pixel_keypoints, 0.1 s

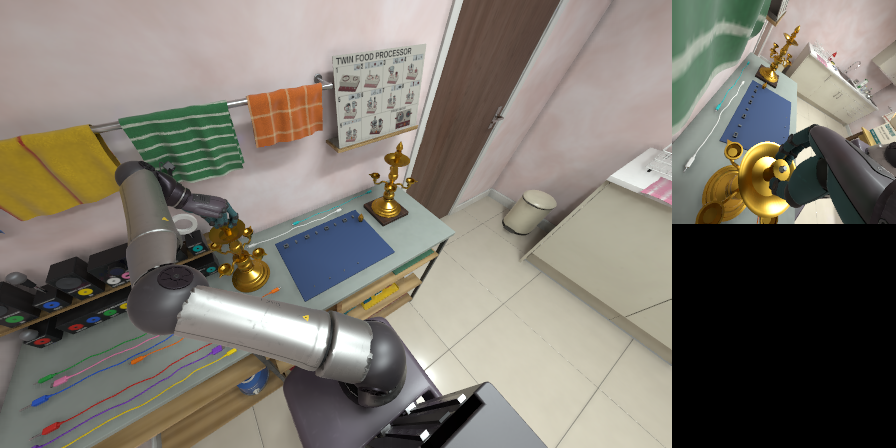R -350 0 698, 0 68 74, 96 -21 19, 23, tips 17 27 125, 24 65 125, 7 66 125, -10 43 56, -22 41 51. Base. Camera 1655, 0 -68 -74

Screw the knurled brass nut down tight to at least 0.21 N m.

R371454500379504491396493508t500497500i500503500m500503500r500500500l500500500 B500500500
